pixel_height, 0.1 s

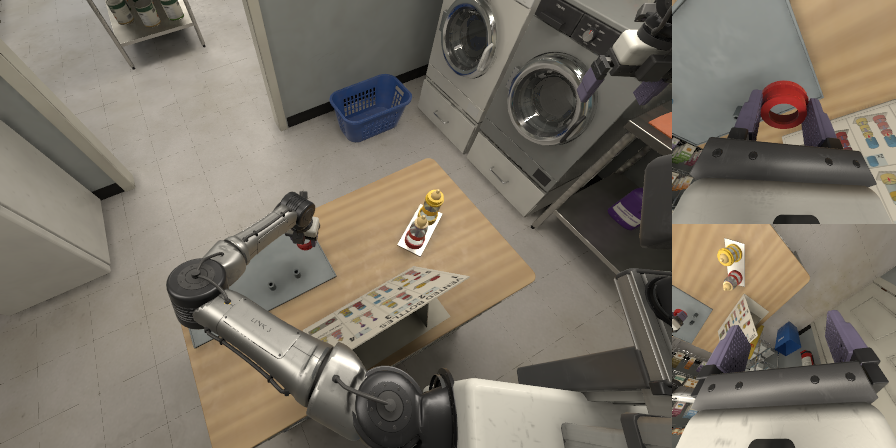R 518 418 514, 0 100 0, 99 0 -13, 94. L -130 862 436, 0 100 1, 98 0 -20, 50. Base. Camera 1002, -3 87 49, 100 4 0

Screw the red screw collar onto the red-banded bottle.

R613092583 L319233153500481499490 B500500500
